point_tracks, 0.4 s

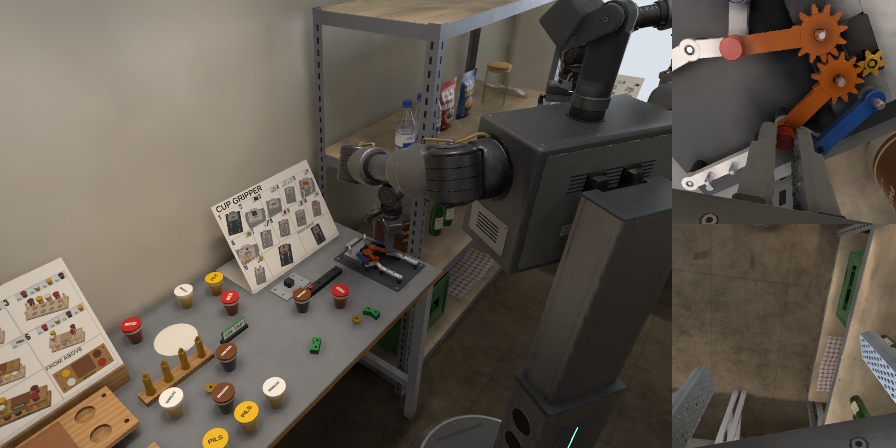R 643 -283 1329, 2 83 55, -94 -17 29, 110. L 179 73 1559, 1 83 55, -17 -54 82, 13. Base. Camera 983, -1 -83 -55
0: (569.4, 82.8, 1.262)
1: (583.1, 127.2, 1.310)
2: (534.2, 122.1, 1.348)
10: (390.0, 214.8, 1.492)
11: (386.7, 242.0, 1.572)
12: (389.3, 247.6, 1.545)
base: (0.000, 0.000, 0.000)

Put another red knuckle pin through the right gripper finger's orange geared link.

0: (569.4, 82.9, 1.262)
1: (583.1, 127.2, 1.310)
2: (534.3, 122.1, 1.348)
10: (389.8, 216.0, 1.494)
11: (386.0, 241.8, 1.580)
12: (389.7, 249.9, 1.541)
